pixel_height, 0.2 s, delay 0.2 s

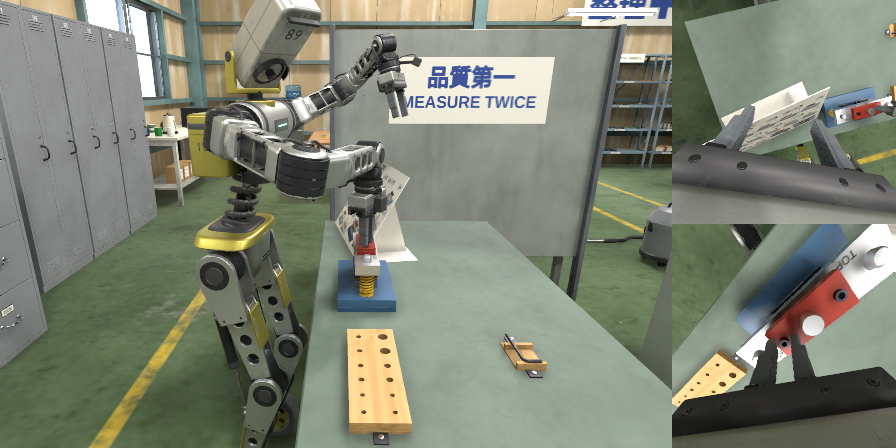R 75 352 996, 0 100 1, 51 0 86, 18. L 199 71 1370, 26 96 -14, -46 -1 -89, 74. Base. Camera 509, 0 30 95, 100 0 0

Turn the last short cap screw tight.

R365238157500398499500 L399112439 B500500500
